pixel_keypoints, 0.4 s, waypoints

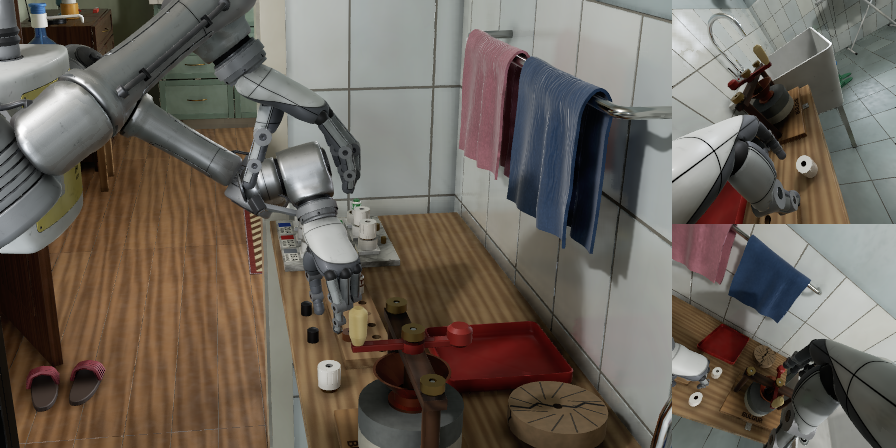R -47 -57 1081, 0 94 35, 100 2 -4, 104, tips 9 -10 133, 25 112 135, 7 113 135, -11 113 131. L -13 141 1345, -1 93 36, -48 -32 82, 31, tips 13 -18 134, 16 -84 135, 7 -47 80, -11 -43 71. Base. Camera 1492, 0 -94 -35

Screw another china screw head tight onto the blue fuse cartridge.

R461287500 L493578485485674487501698483t500500500i500500500m500500500r500500500
